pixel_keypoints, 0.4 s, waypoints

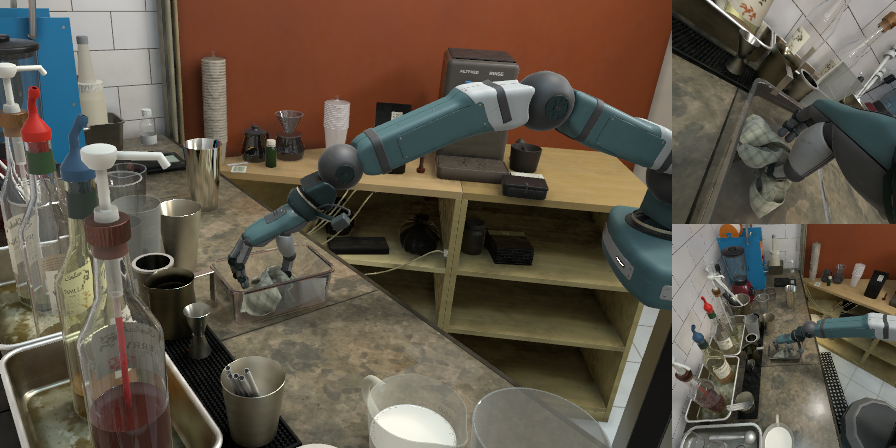R -126 96 1010, -13 91 40, -97 -4 -22, 45, tips 15 17 124, 21 77 125, 4 77 125. Camera 1445, 5 -91 -41

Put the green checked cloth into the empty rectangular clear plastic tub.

R432468491443565491408564492t500500500i500500501m500501500
